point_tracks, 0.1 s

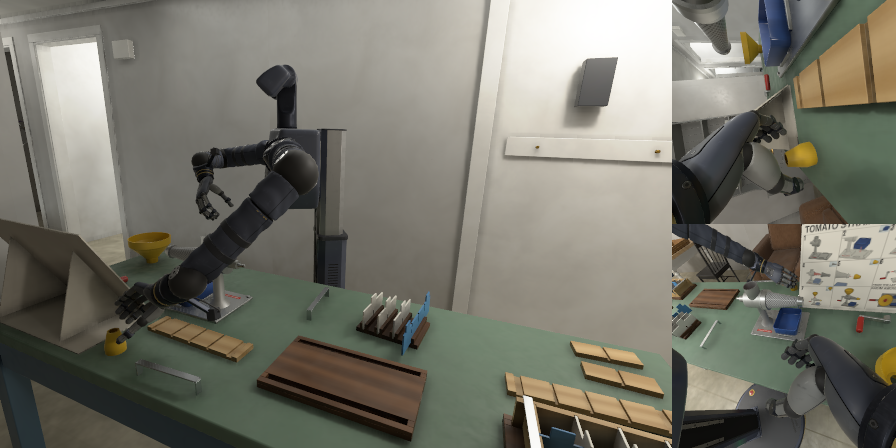R -406 -54 1235, 68 73 11, -37 47 -80, 66, tips 15 6 124, 21 88 126, 4 88 125, -12 88 122, -27 88 110. L -473 232 775, -72 68 -12, 38 25 -89, 73, tips 15 -2 125, 21 -89 126, 4 -91 126, -12 -91 122, -28 -93 108. Base. Camera 487, 3 -97 -25
0: (197.8, 183.1, 1.221)
1: (229.3, 202.8, 1.269)
2: (214.1, 213.2, 1.200)
3: (0.015, 0.006, 0.124)
4: (0.021, 0.088, 0.126)
5: (0.004, 0.088, 0.125)
6: (-0.012, 0.088, 0.122)
7: (-0.027, 0.088, 0.110)
10: (167.0, 288.7, 0.789)
11: (121.8, 337.3, 0.733)
12: (128.4, 316.0, 0.816)
13: (0.015, -0.002, 0.125)
14: (0.021, -0.089, 0.126)
15: (0.004, -0.091, 0.126)
16: (-0.012, -0.091, 0.122)
17: (-0.028, -0.093, 0.108)
base: (0.000, 0.000, 0.000)

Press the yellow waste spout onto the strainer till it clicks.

0: (197.6, 183.2, 1.221)
1: (229.2, 202.9, 1.269)
2: (213.9, 213.3, 1.200)
3: (0.014, 0.006, 0.124)
5: (0.004, 0.087, 0.125)
7: (-0.027, 0.090, 0.109)
10: (161.5, 297.7, 0.789)
11: (116.1, 346.2, 0.736)
12: (122.8, 325.5, 0.813)
13: (0.015, -0.006, 0.125)
14: (0.021, -0.086, 0.126)
15: (0.004, -0.086, 0.126)
16: (-0.012, -0.086, 0.122)
17: (-0.027, -0.088, 0.109)
